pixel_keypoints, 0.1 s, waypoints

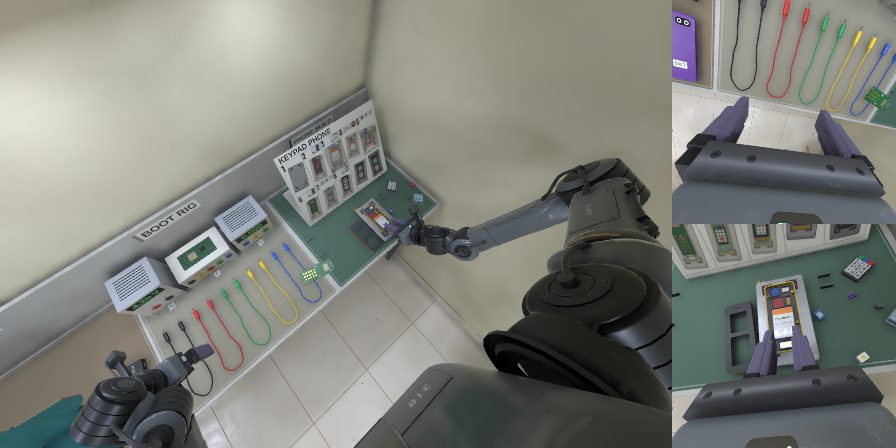R 205 2 912, -47 -23 85, 76 -59 26, 24. L -341 335 577, 0 26 97, 71 -68 18, 94. Base. Head -40 66. Camera 891, 0 -41 -91

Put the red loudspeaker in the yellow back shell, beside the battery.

R578512500550504500558494500 L317741498 B500500500 E501500
